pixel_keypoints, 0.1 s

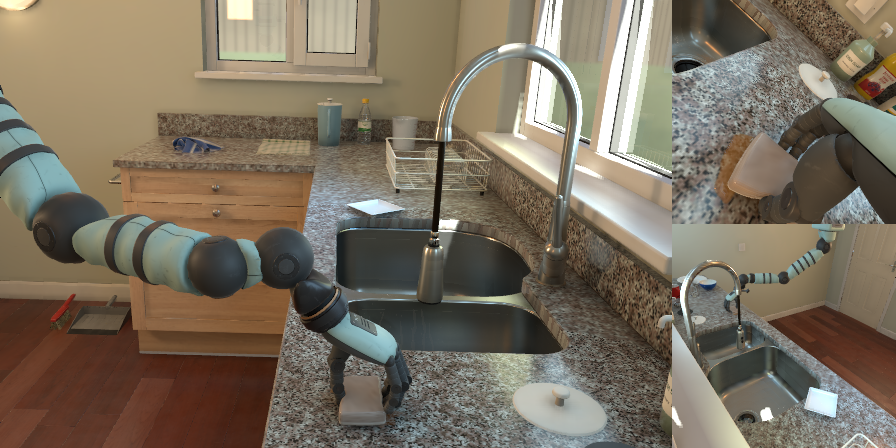R 41 235 814, -3 96 29, 99 0 10, 46, tips 15 14 125, 23 75 125, 5 75 126, -13 70 122, -33 69 110. Base. Camera 1394, 3 -95 -30

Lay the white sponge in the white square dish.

R509630508489748509525746507t499505499i500498500m500499500r500498499l500500500 B500500500
